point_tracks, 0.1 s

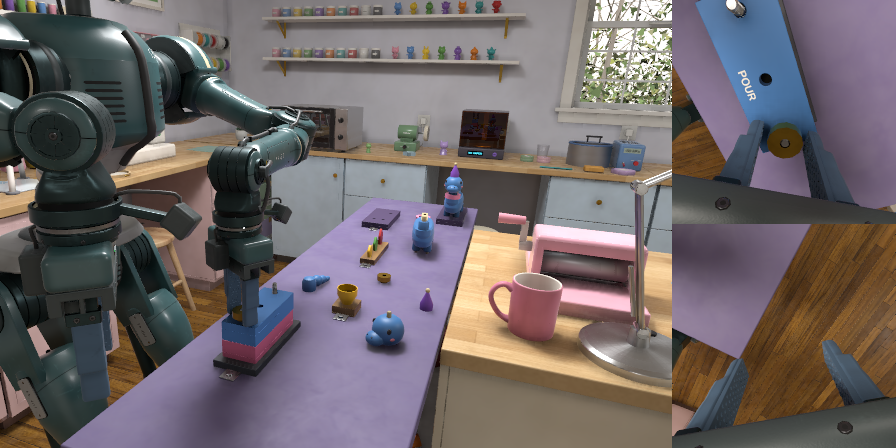R -220 126 437, -3 96 28, 39 27 -88, 70. L -138 127 695, -2 96 28, 62 23 -74, 38. Base. Camera 1212, 3 -96 -29
0: (80.5, 235.5, 0.403)
1: (99.2, 336.0, 0.477)
2: (94.1, 387.3, 0.397)
10: (238.0, 231.7, 0.661)
11: (250.7, 317.4, 0.673)
12: (231.7, 302.6, 0.716)
base: (0.000, 0.000, 0.000)

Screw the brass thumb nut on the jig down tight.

0: (80.4, 235.1, 0.403)
1: (99.2, 335.7, 0.477)
2: (94.2, 386.9, 0.397)
10: (238.4, 231.9, 0.661)
11: (250.4, 314.3, 0.682)
12: (232.5, 305.5, 0.708)
